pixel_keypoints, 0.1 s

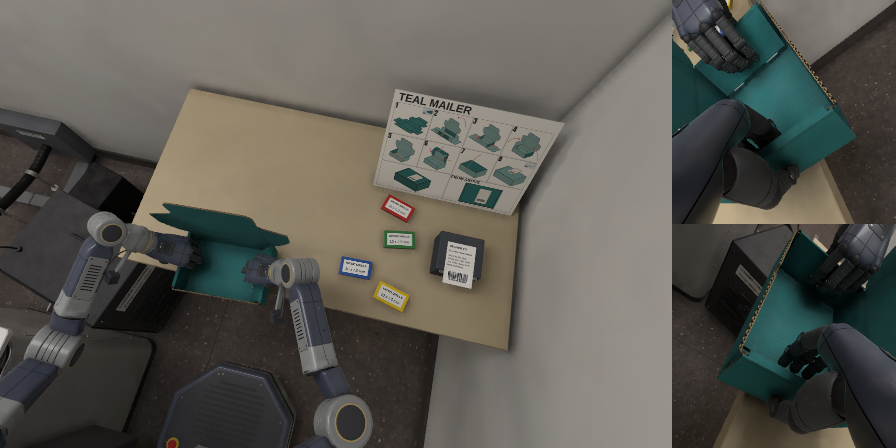R -189 158 996, 1 32 95, -97 -24 9, 33, tips 15 35 123, 21 83 125, 4 85 125, -12 84 122, -28 82 109. L -415 108 1015, -5 30 95, -98 -19 1, 4, tips 18 -41 122, 20 -59 124, 4 -61 121, -12 -60 121, -27 -62 109. Base. Camera 1883, 0 -32 -95

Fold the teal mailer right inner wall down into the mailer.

R420572503436588503424582502t501509497i500495500m500499500r500498500l500499500 L335543507348558506353559506t503467480i500524489m500501500r501505498l500500500 B500500500
